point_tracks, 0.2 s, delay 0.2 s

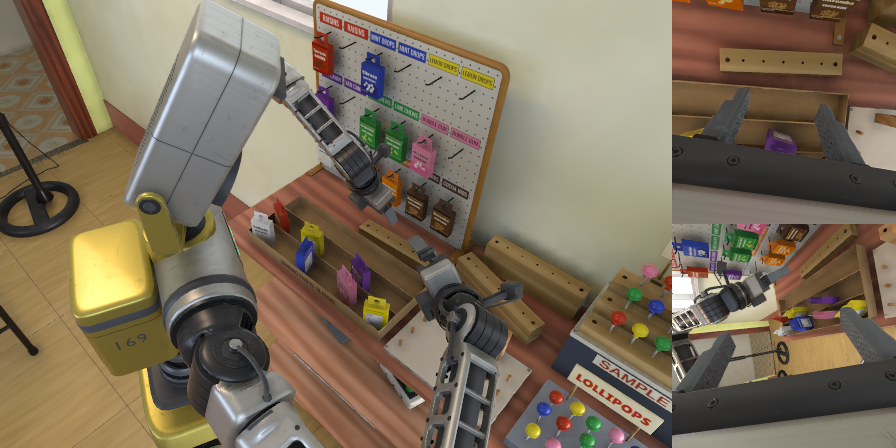R 157 80 837, -11 -28 95, 45 84 30, 110. L 106 -32 1171, 35 45 82, 62 55 -56, 69. Base. Camera 1002, -1 -71 -70
0: (452.5, 301.6, 0.723)
1: (413.2, 238.5, 0.818)
2: (443.8, 301.8, 0.857)
10: (364.6, 182.9, 1.072)
11: (393.1, 219.5, 1.146)
12: (367.7, 199.2, 1.196)
base: (0.000, 0.000, 0.000)

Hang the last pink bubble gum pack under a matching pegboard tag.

0: (452.5, 301.4, 0.723)
1: (413.2, 238.4, 0.818)
2: (443.8, 301.7, 0.857)
10: (332.9, 226.6, 1.056)
11: (363.1, 264.2, 1.124)
12: (342.3, 239.8, 1.178)
